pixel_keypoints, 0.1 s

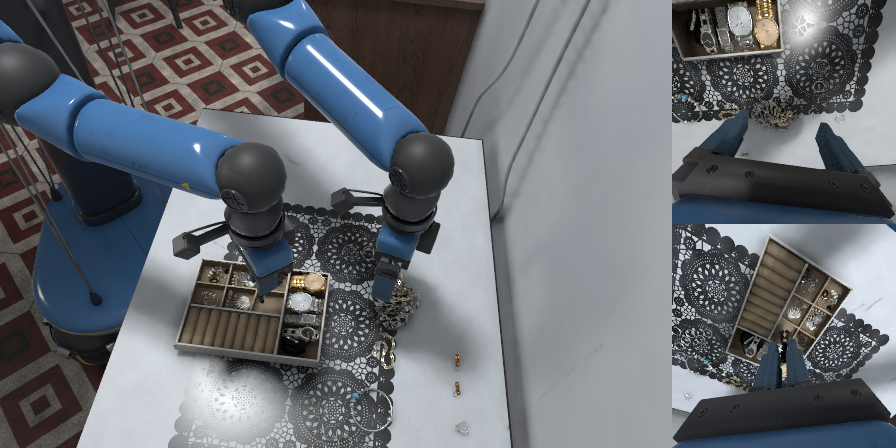R -104 79 733, -6 58 81, -53 -71 47, 13. L 86 61 773, -6 58 81, 37 -75 55, 94. Camera 745, 6 -58 -81

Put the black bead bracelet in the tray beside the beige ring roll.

R421512505431594506423571503 L568489500
